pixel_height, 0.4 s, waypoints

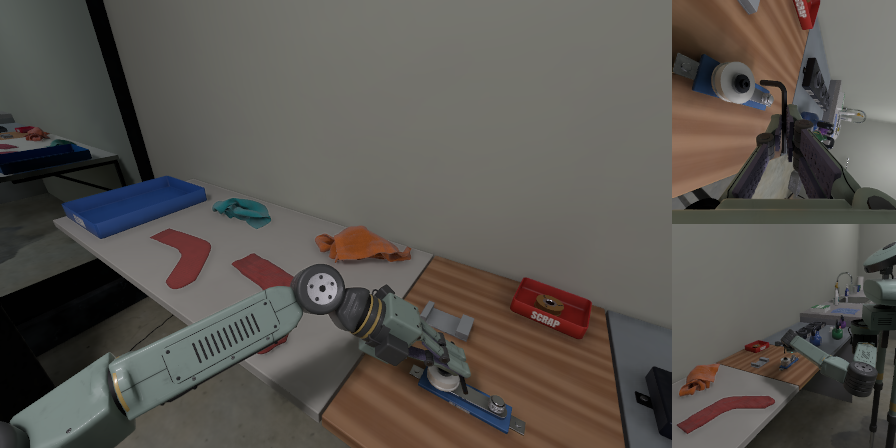R 182 405 314, 86 51 -9, 50 -86 -8, 5. Base. Camera 523, 0 46 89, 100 0 0

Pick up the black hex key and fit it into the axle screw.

R450370101497498499495 B500500500
